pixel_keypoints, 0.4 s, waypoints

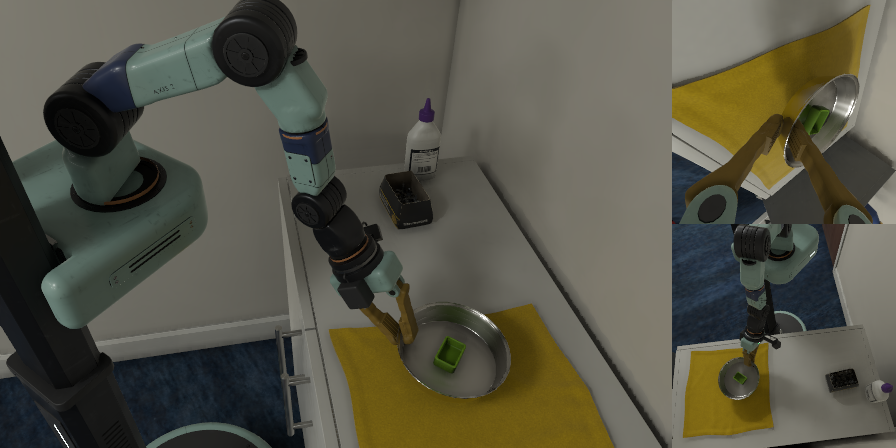R 90 146 763, 49 78 39, 76 -17 -62, 5. Camera 679, 0 -76 -65

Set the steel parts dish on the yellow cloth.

R548605455585707452598707454
